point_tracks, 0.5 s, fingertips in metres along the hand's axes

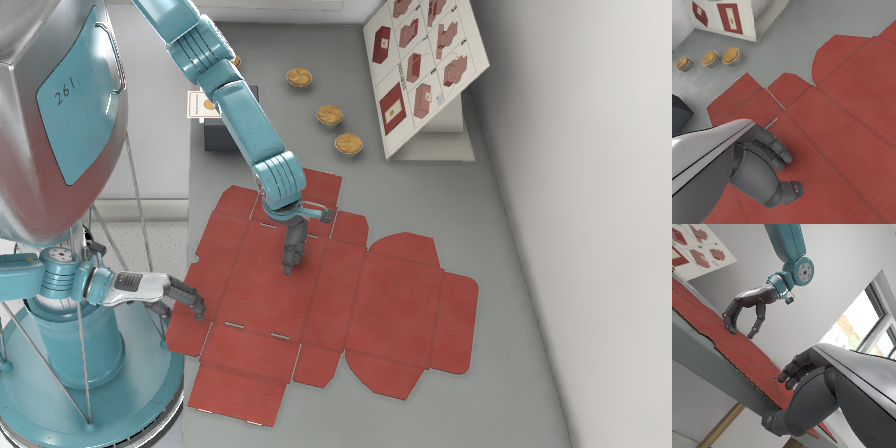R -258 153 1327, 57 58 58, 80 -26 -53, 44, tips 15 17 124, 21 76 125, 4 76 125. L -81 69 1390, -12 92 38, -16 36 -92, 28, tips 15 -25 124, 21 -68 125, 4 -68 125. Base. Camera 1956, 11 -60 -79
0: (134.6, 274.2, 1.257)
1: (172.3, 315.4, 1.344)
2: (198.4, 307.8, 1.310)
3 thumb: (0.015, 0.017, 0.124)
4 index: (0.021, 0.076, 0.125)
5 middle: (0.004, 0.076, 0.125)
10: (296.7, 199.6, 1.345)
11: (287.0, 266.9, 1.368)
12: (292.8, 256.0, 1.413)
13 thumb: (0.015, -0.025, 0.124)
14 index: (0.021, -0.068, 0.125)
15 middle: (0.004, -0.068, 0.125)
base: (0.000, 0.000, 0.000)

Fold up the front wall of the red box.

0: (158.3, 249.9, 1.216)
1: (186.5, 294.7, 1.306)
2: (212.3, 291.7, 1.282)
10: (296.1, 202.5, 1.354)
11: (285.6, 271.0, 1.370)
12: (293.1, 257.2, 1.427)
13 thumb: (0.016, -0.025, 0.124)
14 index: (0.022, -0.079, 0.127)
15 middle: (0.004, -0.083, 0.129)
